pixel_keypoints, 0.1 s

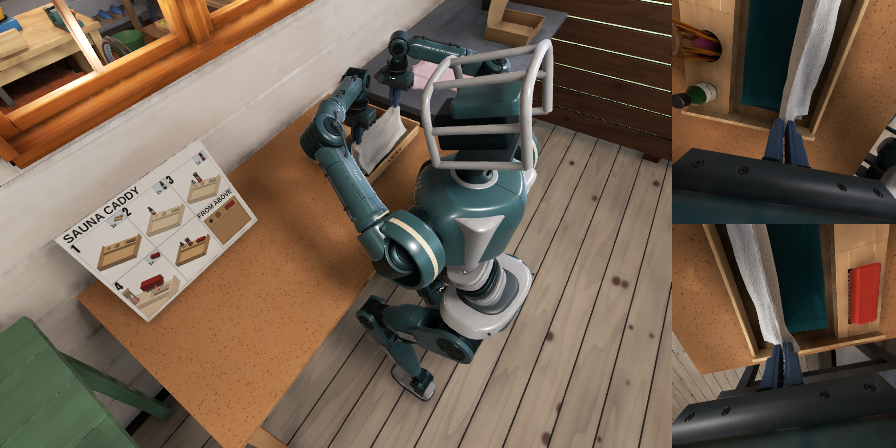R 209 -433 1273, 6 62 78, -80 -44 40, 4. L 69 -277 1164, 5 62 79, 81 44 -40, 5. Base. Camera 883, -5 -61 -79

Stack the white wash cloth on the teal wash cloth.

R552279527552326527548324524 L513332530515380530511377526
